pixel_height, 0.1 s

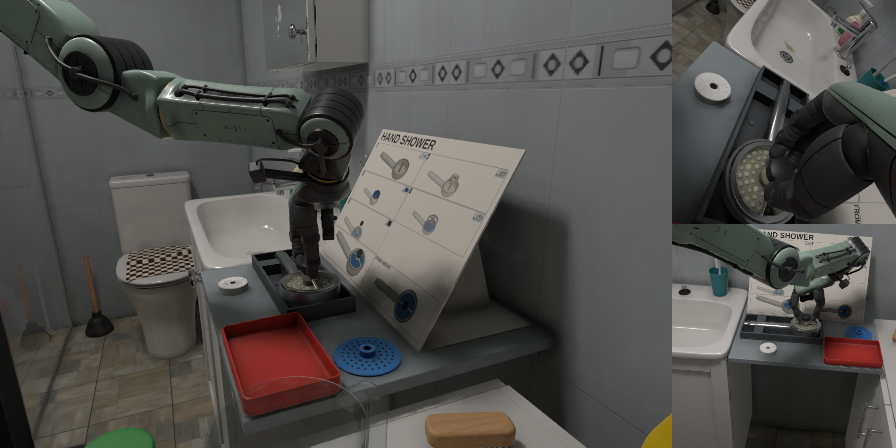R -51 268 696, 0 100 0, -21 0 98, 23, tips 18 34 149, 31 76 150, 8 76 150, -14 52 68. Base. Camera 342, -1 28 96, 100 2 0

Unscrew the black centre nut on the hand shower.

R307262075500520500501t500500500i500501500m500500500r500500500
